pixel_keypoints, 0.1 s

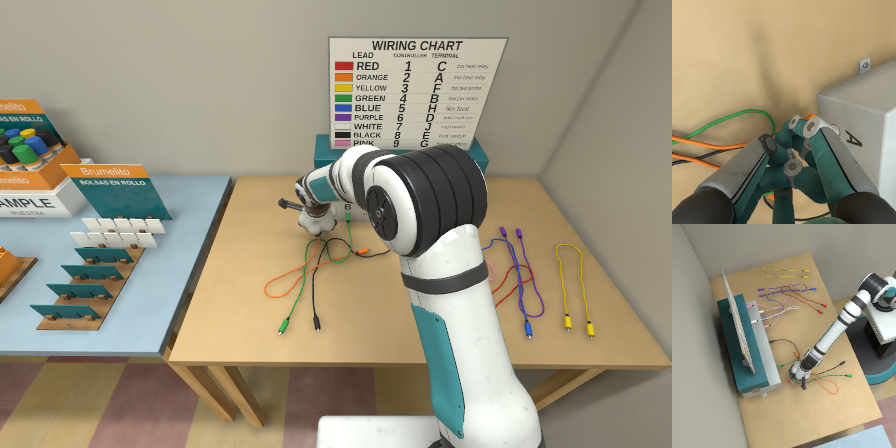R -50 19 935, 0 40 92, 95 -29 13, 15, tips 0 24 105, 11 -4 146, 5 11 146, 5 -9 127, 23 9 80. Base. Head 0 45. Camera 1557, 0 -71 -71

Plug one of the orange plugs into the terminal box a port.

R485481499481509500495505498t500504493i498503498m501496499r507493488l497498512
